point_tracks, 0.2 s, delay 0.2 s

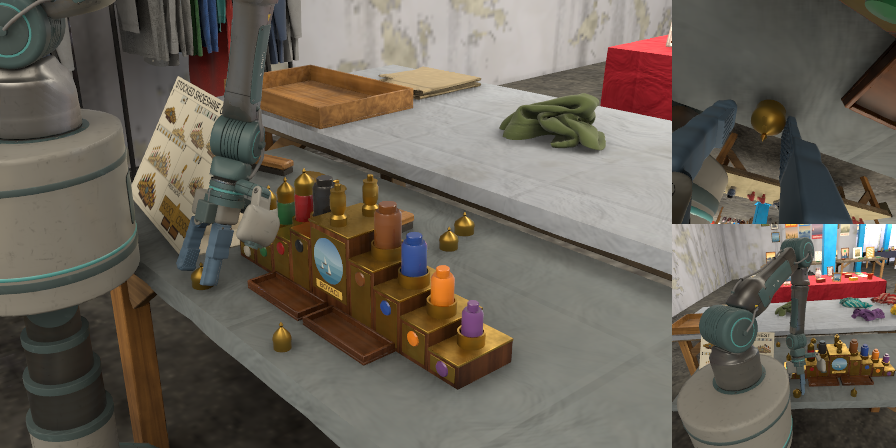R -225 94 1358, -23 97 12, 70 25 -67, 57. Base. Camera 1340, -3 -92 -38
0: (221.2, 210.5, 1.344)
1: (194.0, 270.4, 1.384)
2: (220.1, 283.2, 1.333)
base: (0.000, 0.000, 0.000)

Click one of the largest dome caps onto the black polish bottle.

0: (221.3, 210.6, 1.344)
1: (200.5, 273.6, 1.371)
2: (213.1, 279.9, 1.346)
